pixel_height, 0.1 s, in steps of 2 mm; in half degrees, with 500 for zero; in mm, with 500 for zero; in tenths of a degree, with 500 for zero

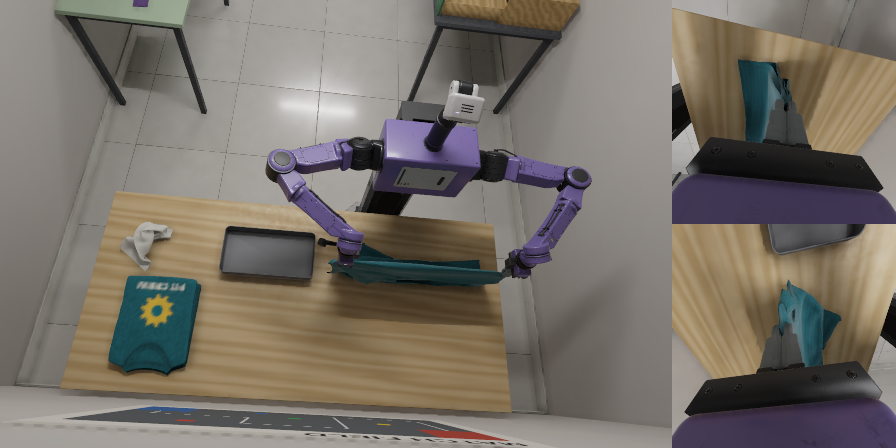R 164 1425 425, 0 100 -6, 4 6 100, 4. L 785 1425 401, 0 100 -6, -5 -6 -100, 4. Base. Camera 2479, 9 92 37, 100 -10 0

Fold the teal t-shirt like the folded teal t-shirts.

R341270512500500500496 L503280512500500500499 B500500500
